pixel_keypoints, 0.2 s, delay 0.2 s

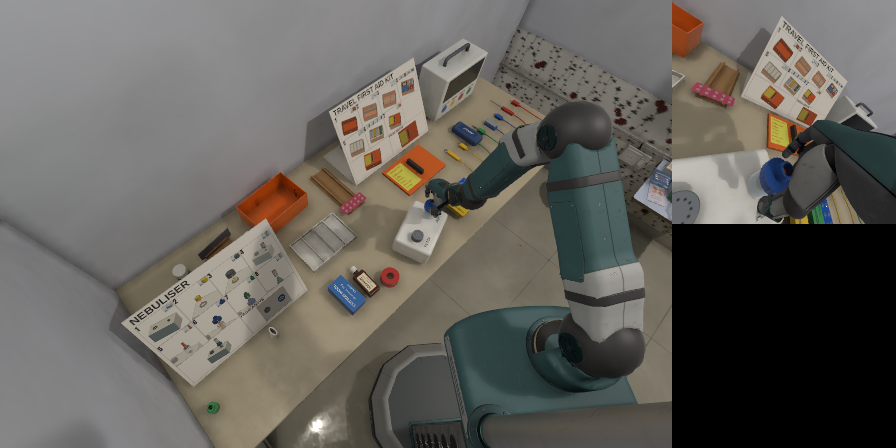R 307 -64 1145, -1 50 87, -21 -85 49, 41, tips 15 9 124, 15 85 125, 6 44 74. Base. Camera 1904, 1 -50 -87

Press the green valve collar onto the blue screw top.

R602431479596480480588453484t500500500i500500500m500500499 B500500500
